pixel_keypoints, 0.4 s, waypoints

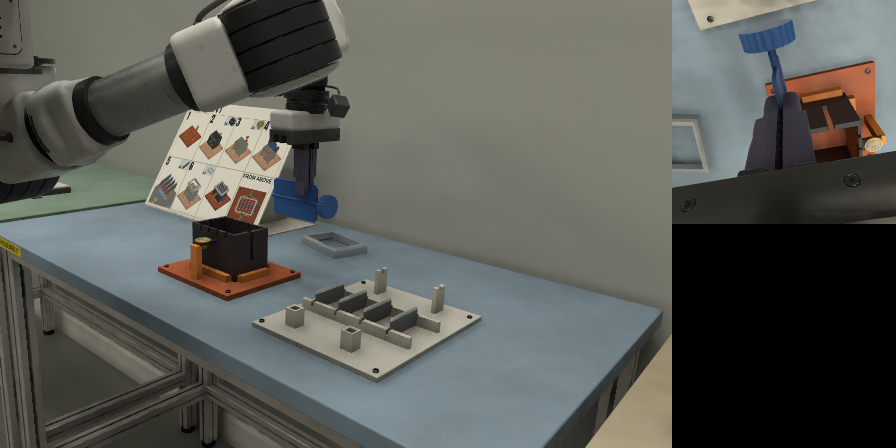R -50 -58 923, -3 97 25, -65 16 -74, 2. Base. Camera 346, 4 -97 -25

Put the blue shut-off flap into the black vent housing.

R406330543410439540401441544
